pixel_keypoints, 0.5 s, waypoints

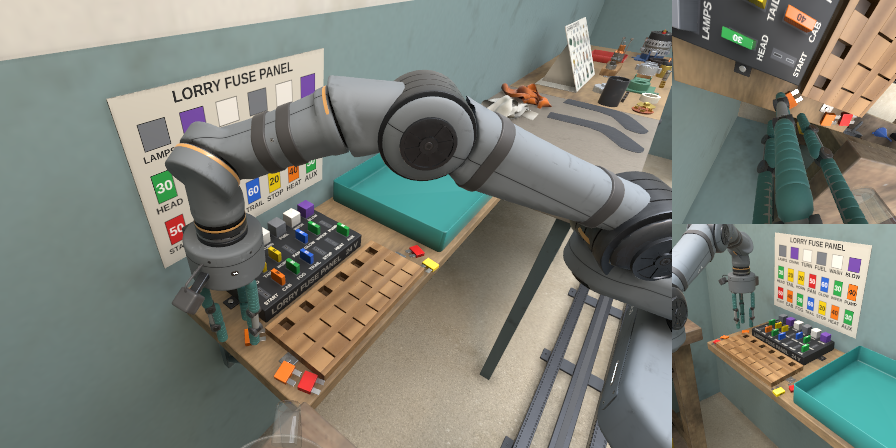R -154 167 598, -4 79 61, 90 -23 36, 44. Base. Camera 542, 3 -79 -61

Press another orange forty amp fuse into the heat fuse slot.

R396581512386668512424650510 B500500500
